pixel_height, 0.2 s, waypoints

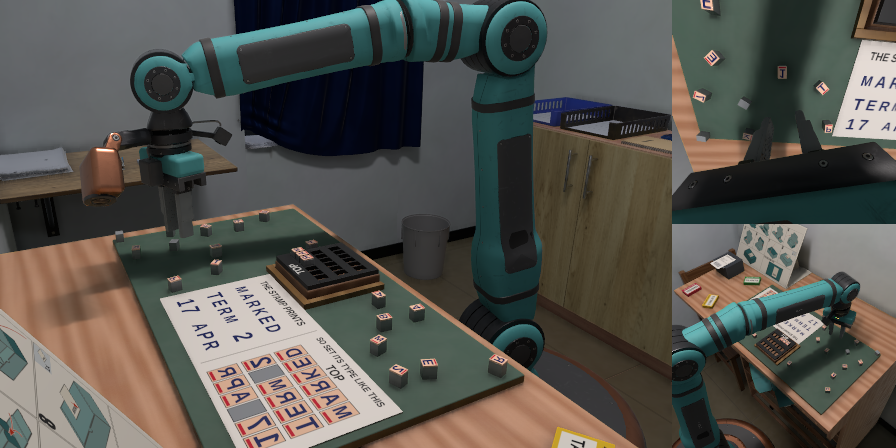R -248 327 841, 1 100 -1, 71 -1 -70, 31. Camera 404, 0 36 93, 100 0 0

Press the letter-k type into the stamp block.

R137223073501551501500
